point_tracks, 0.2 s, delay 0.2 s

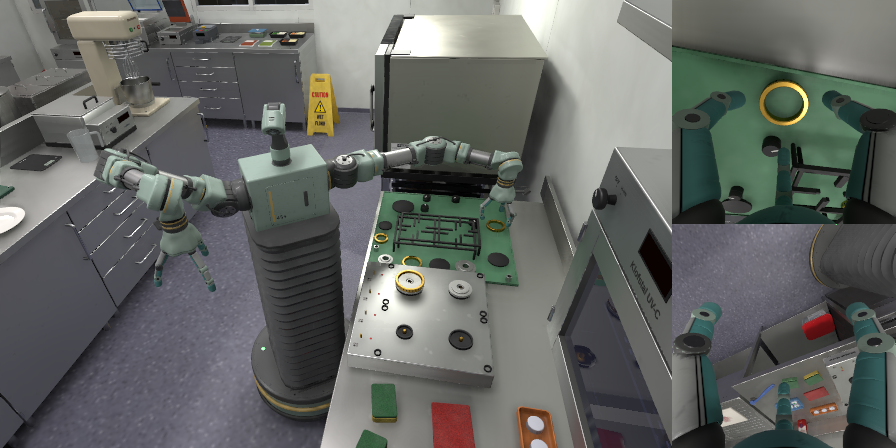R -367 124 1079, 5 80 60, 93 -25 26, 142, tips 0 -82 147, 71 41 147, -71 41 147. L 645 -30 1691, 5 80 60, 47 51 -72, 97, tips 0 56 147, 48 -28 146, -49 -29 147. Base. Camera 1080, -5 -80 -60
0: (178.2, 234.9, 1.007)
1: (157.7, 280.7, 1.058)
2: (222.8, 263.1, 1.100)
3: (0.000, -0.082, 0.147)
4: (0.071, 0.041, 0.147)
5: (-0.071, 0.041, 0.147)
10: (502.3, 190.0, 1.619)
11: (507.8, 222.9, 1.650)
12: (486.0, 208.2, 1.733)
13: (0.000, 0.056, 0.147)
14: (0.048, -0.028, 0.146)
15: (-0.049, -0.029, 0.147)
base: (0.000, 0.000, 0.000)

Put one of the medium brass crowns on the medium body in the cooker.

0: (178.2, 234.8, 1.007)
1: (157.8, 280.7, 1.058)
2: (222.8, 263.1, 1.100)
10: (500.9, 196.7, 1.638)
11: (505.7, 228.6, 1.671)
12: (485.4, 214.8, 1.750)
13: (0.000, 0.054, 0.146)
14: (0.046, -0.027, 0.146)
15: (-0.045, -0.027, 0.146)
